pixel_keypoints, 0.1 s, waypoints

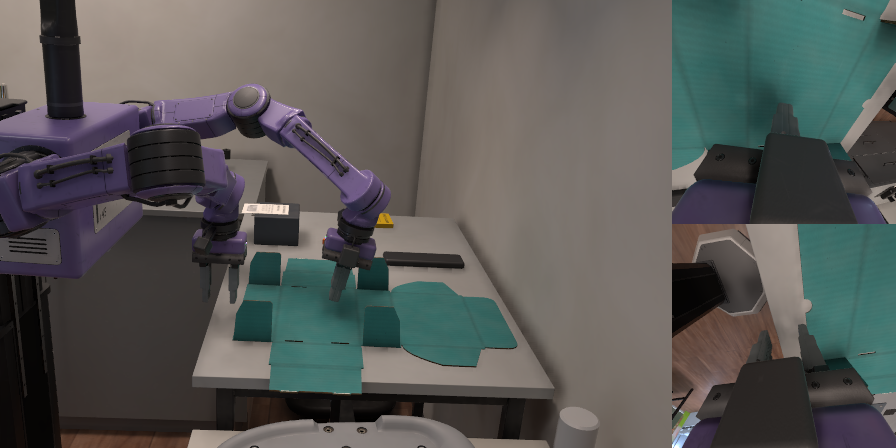R -221 134 1274, -6 94 33, 100 5 2, 40. L -1 136 1310, -27 91 32, -96 -25 -10, 0. Base. Camera 603, 6 -94 -33

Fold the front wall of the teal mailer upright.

R384519500368604501400608500 L515521501493602501503605501
